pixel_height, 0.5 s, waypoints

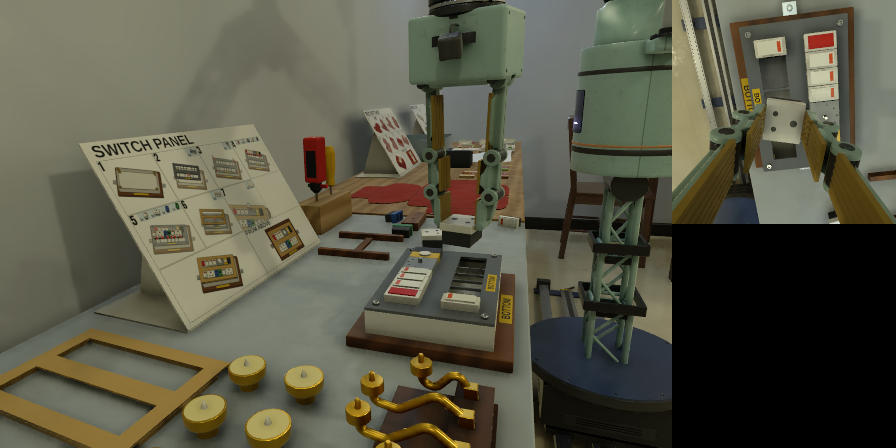R 165 146 587, 2 100 3, -81 0 59, 43. Base. Camera 304, -1 26 96, 100 5 0

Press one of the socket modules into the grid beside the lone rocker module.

R464251111497471502491 B500500500
